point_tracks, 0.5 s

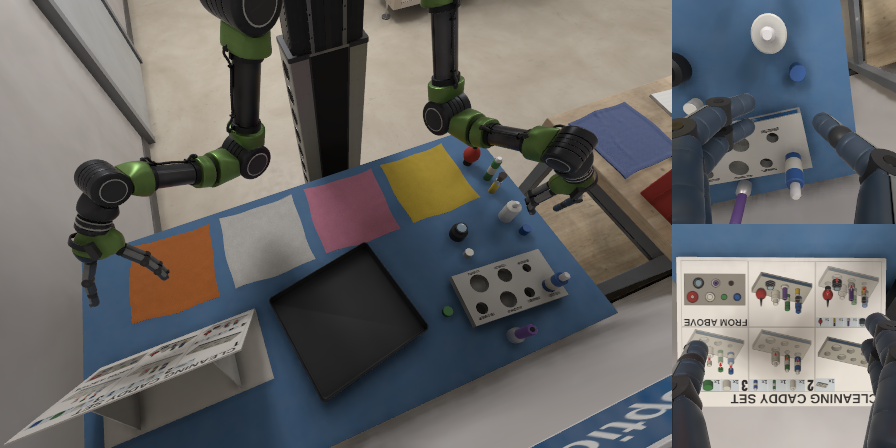R -457 136 713, 23 84 49, 90 -38 23, 126, tips 0 -75 146, 12 74 147, -12 74 147. L 558 -46 860, 3 48 88, 100 2 -4, 48, tips 0 33 145, 12 -32 147, -12 -32 147. Base. Camera 1738, -3 -47 -88
0: (95.8, 240.6, 0.655)
1: (92.8, 299.1, 0.697)
2: (161.8, 271.1, 0.730)
3: (0.000, -0.075, 0.146)
4: (0.012, 0.074, 0.147)
5: (-0.012, 0.074, 0.147)
10: (572.2, 179.0, 0.755)
11: (557.5, 206.1, 0.859)
12: (531.4, 205.7, 0.862)
13: (0.000, 0.033, 0.145)
14: (0.012, -0.032, 0.147)
15: (-0.012, -0.032, 0.147)
base: (0.000, 0.000, 0.000)

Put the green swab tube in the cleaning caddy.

0: (95.8, 240.7, 0.655)
1: (92.8, 299.3, 0.697)
2: (161.8, 271.2, 0.730)
10: (551.5, 147.5, 0.800)
11: (539.6, 175.5, 0.906)
12: (515.5, 177.4, 0.905)
14: (0.012, -0.031, 0.147)
